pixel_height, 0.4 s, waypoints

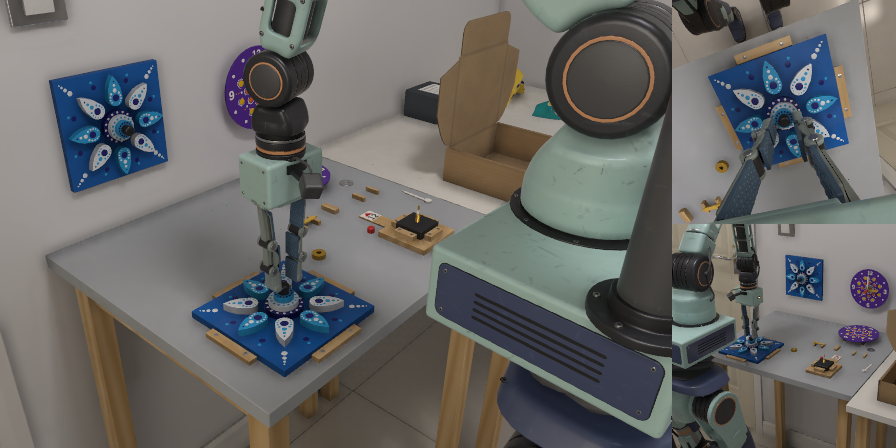R -65 484 748, 0 100 0, -69 0 -72, 26. Camera 562, 1 48 88, 100 -2 0

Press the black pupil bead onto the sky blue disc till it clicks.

R283276068500500500500
